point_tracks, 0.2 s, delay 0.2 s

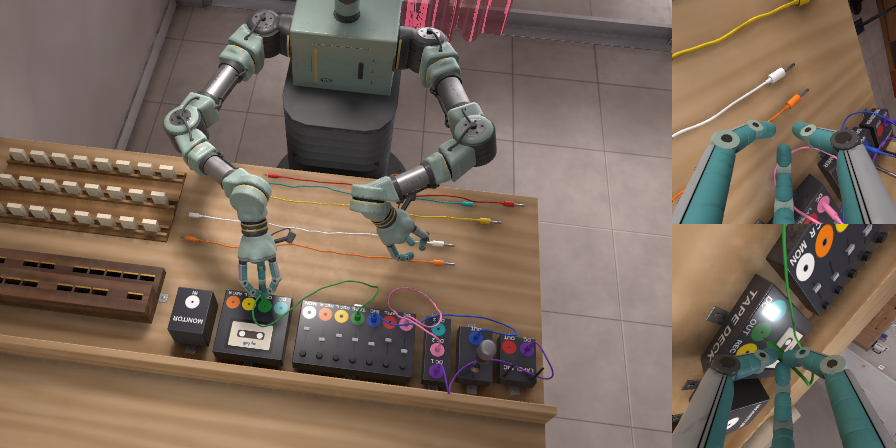R -172 160 1513, 7 94 33, 5 33 -94, 5, tips 0 -16 146, 8 1 143, -6 2 142. L 194 59 1616, 52 48 71, 85 -16 -50, 23, tips 0 20 147, 17 -10 146, -17 -10 146. Base. Camera 1511, 1 -50 -87
0: (255.5, 243.6, 1.473)
1: (261.4, 289.2, 1.524)
2: (260.8, 293.7, 1.501)
3: (0.000, -0.016, 0.146)
4: (0.008, 0.001, 0.143)
5: (-0.006, 0.002, 0.142)
10: (390.9, 223.3, 1.531)
11: (420.6, 245.3, 1.606)
12: (405.0, 247.8, 1.627)
13: (0.000, 0.020, 0.147)
14: (0.017, -0.010, 0.146)
15: (-0.017, -0.010, 0.146)
base: (0.000, 0.000, 0.000)

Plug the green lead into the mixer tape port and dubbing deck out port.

0: (255.8, 244.5, 1.485)
1: (262.2, 291.3, 1.529)
2: (261.6, 294.5, 1.509)
4: (0.000, 0.002, 0.139)
5: (0.003, 0.000, 0.137)
10: (391.1, 223.2, 1.531)
11: (420.8, 245.2, 1.606)
12: (405.2, 247.7, 1.627)
14: (0.017, -0.009, 0.147)
15: (-0.016, -0.010, 0.147)
